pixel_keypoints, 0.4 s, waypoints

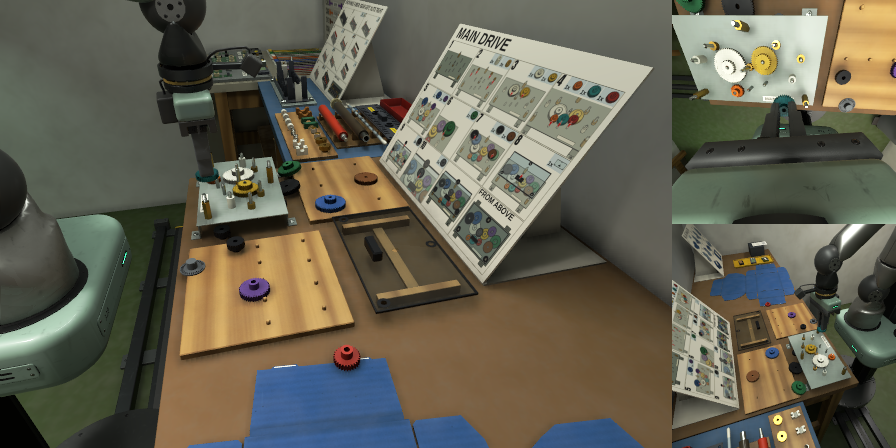R -201 -91 640, -1 80 60, 34 56 -75, 12. Base. Camera 362, -2 -85 -53

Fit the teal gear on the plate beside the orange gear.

R363294621375398595377407601 B500500500
